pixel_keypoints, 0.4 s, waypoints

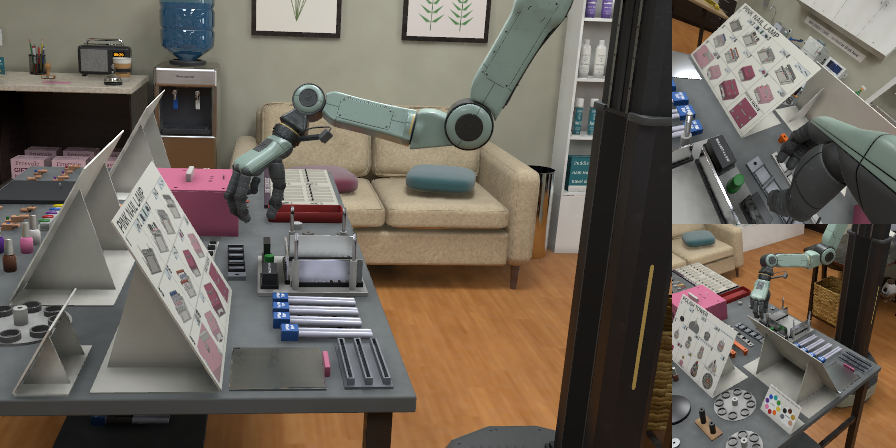R -166 -24 1702, -6 97 24, -86 7 -50, 42, tips 19 26 149, 31 87 150, 8 87 150, -13 49 80. Base. Camera 577, 4 -96 -27

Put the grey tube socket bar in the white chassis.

R407412518422493515390494524t500500500i500500500m500500500r500500500 B500500500
